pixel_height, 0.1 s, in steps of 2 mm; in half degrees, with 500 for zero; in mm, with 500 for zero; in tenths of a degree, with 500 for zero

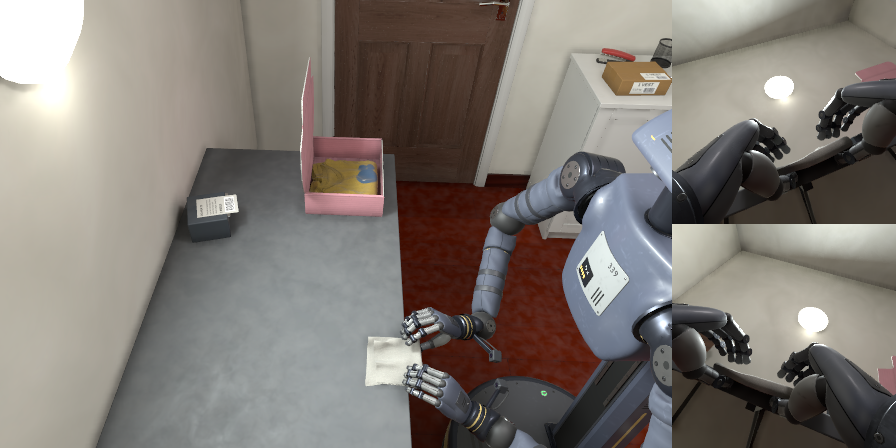R 188 1068 675, -88 25 -40, -27 -96 1, 29, tips 15 24 124, 21 68 125, 4 70 125, -13 68 122, -28 70 110. L 184 1068 592, -85 25 47, 27 96 -1, 28, tips 15 -25 124, 21 -68 125, 4 -67 125, -13 -67 122, -28 -70 109. Base. Camera 1879, 1 70 71, 100 -1 0

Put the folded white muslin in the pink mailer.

R410344404500500500492t500504500i500496500m500495500r500496500l500496500 L412376404500500500494t500497500i500504500m500505500r500503500l500504500 B500500500
